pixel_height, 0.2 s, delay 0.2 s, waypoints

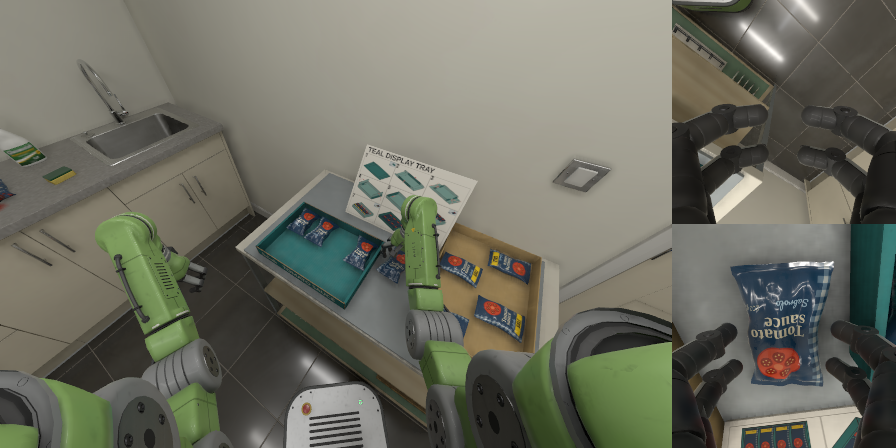R 226 696 425, -1 100 -1, -74 0 67, 78, tips 19 -47 146, 18 47 147, -18 46 147, -18 -47 147. L -430 618 285, 0 100 0, -100 0 -10, 24, tips 19 20 131, 18 -20 131, -18 -20 131, -18 19 130. Base. Camera 752, 0 76 65, 100 0 0

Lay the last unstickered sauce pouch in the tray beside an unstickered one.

R396262030501500500503t500498500i500501500m500502500r500499500 L188286134500501500499t500500500i500500500m500501500r500500501 B500500500
